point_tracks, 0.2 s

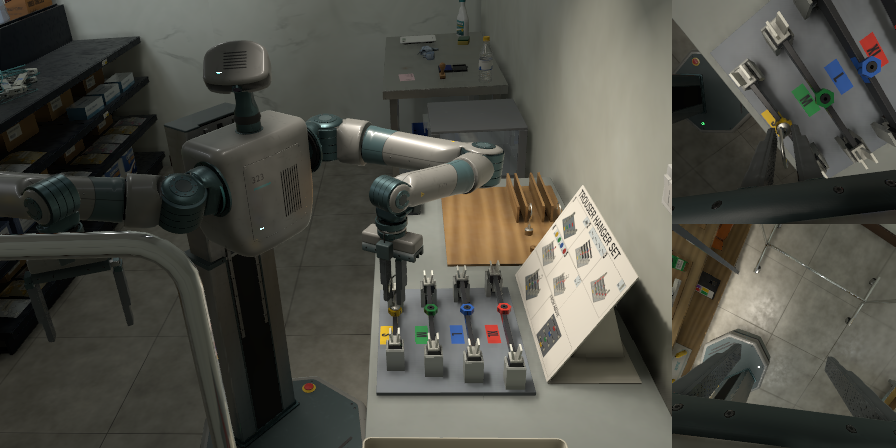R -454 187 1204, 7 88 47, -96 18 -20, 128. L 134 166 1491, 7 88 46, 84 20 -51, 22. Base. Camera 974, -8 -88 -47
0: (72.7, 269.1, 1.148)
1: (130.6, 315.7, 1.219)
2: (47.7, 332.9, 1.190)
10: (391.6, 250.1, 1.436)
11: (401.6, 297.6, 1.481)
12: (385.3, 293.0, 1.502)
base: (0.000, 0.000, 0.000)

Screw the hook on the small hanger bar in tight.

0: (72.8, 269.0, 1.149)
1: (130.6, 315.7, 1.219)
2: (47.6, 332.8, 1.190)
10: (391.6, 250.0, 1.436)
11: (409.9, 298.6, 1.475)
12: (377.2, 291.9, 1.508)
